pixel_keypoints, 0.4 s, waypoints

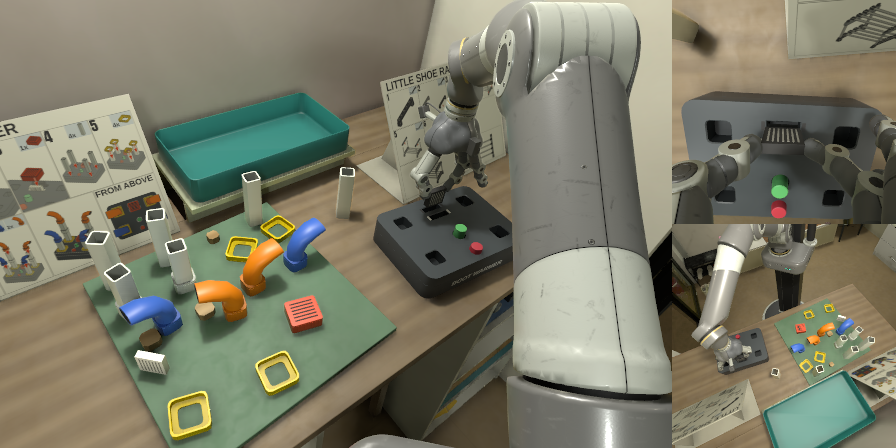R 225 -83 954, -7 73 68, 87 -30 40, 40, tips 0 -34 176, 30 95 176, 0 30 178, -30 106 172. Camera 706, 8 -72 -69

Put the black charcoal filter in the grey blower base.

R613375503592449506608440500t500508498i500500500m500488497r500502499
